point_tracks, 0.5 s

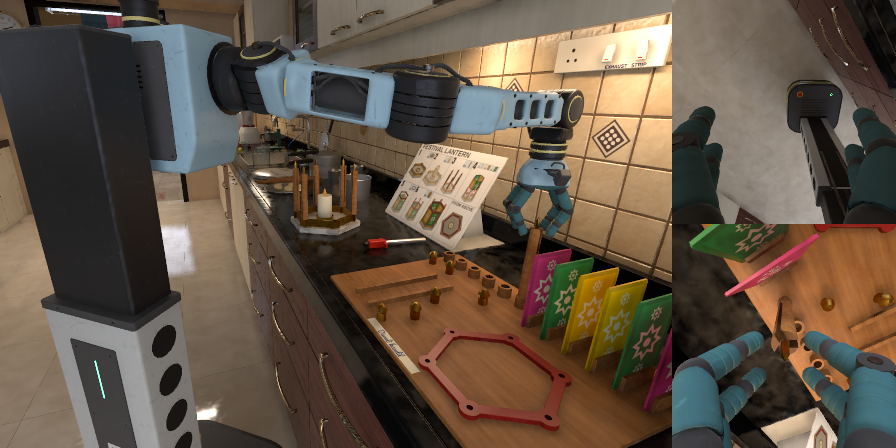R 390 4 719, 0 95 32, -99 -5 13, 33, tips 18 -25 131, 19 25 131, -19 25 131, -19 -25 131. L -478 -313 1078, -1 95 32, 94 11 -31, 112, tips 19 66 131, 19 -66 131, -19 -66 131, -19 66 131. Base. Camera 415, 1 -95 -32
0: (543.9, 164.2, 0.680)
1: (547.0, 225.5, 0.715)
2: (518.3, 224.3, 0.722)
3: (0.018, -0.025, 0.131)
4: (0.019, 0.025, 0.131)
5: (-0.019, 0.025, 0.131)
6: (-0.019, -0.025, 0.131)
10: (168.0, 73.5, 1.039)
11: (192.1, 117.7, 1.057)
12: (156.2, 116.7, 1.098)
13: (0.019, 0.066, 0.131)
14: (0.019, -0.066, 0.131)
15: (-0.019, -0.066, 0.131)
16: (-0.019, 0.066, 0.131)
base: (0.000, 0.000, 0.000)

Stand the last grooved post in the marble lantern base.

0: (543.6, 168.0, 0.682)
1: (541.7, 228.7, 0.719)
2: (522.9, 227.8, 0.723)
3: (0.018, -0.014, 0.131)
4: (0.019, 0.014, 0.131)
5: (-0.019, 0.013, 0.131)
6: (-0.019, -0.013, 0.131)
10: (167.9, 73.6, 1.039)
11: (192.0, 117.7, 1.057)
12: (156.1, 116.8, 1.098)
